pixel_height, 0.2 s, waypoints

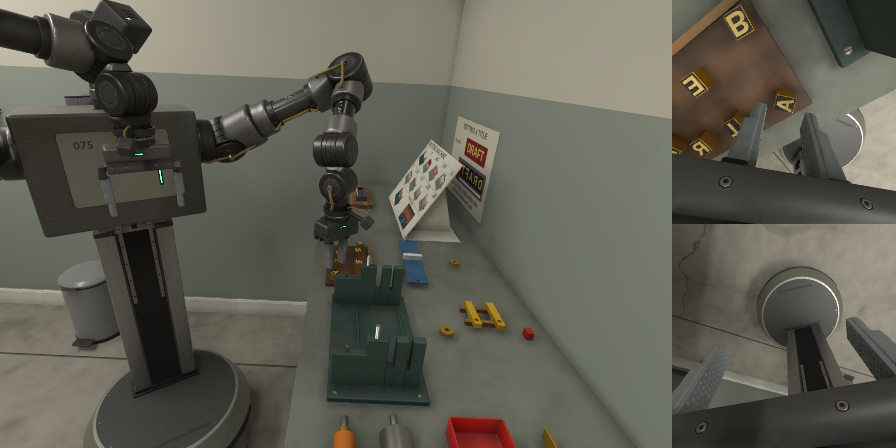R -367 264 656, 0 100 0, -85 0 -53, 110. L 17 454 785, 0 100 0, -73 0 -68, 33. Base. Camera 517, 2 41 91, 100 -4 0

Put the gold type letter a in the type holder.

R147204253 L334266045 B499500500
